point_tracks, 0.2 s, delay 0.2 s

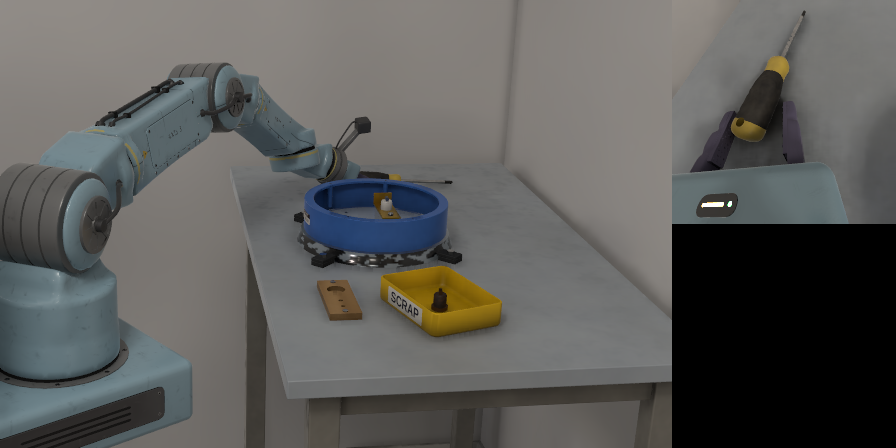R 60 -75 2047, 70 27 66, 61 27 -75, 53. Camera 609, 3 -95 -32
0: (321.7, 161.9, 1.968)
1: (355.6, 177.1, 2.075)
2: (380.7, 186.9, 2.020)

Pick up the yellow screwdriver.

0: (330.2, 165.4, 1.945)
1: (364.1, 180.6, 2.052)
2: (389.7, 190.6, 1.998)
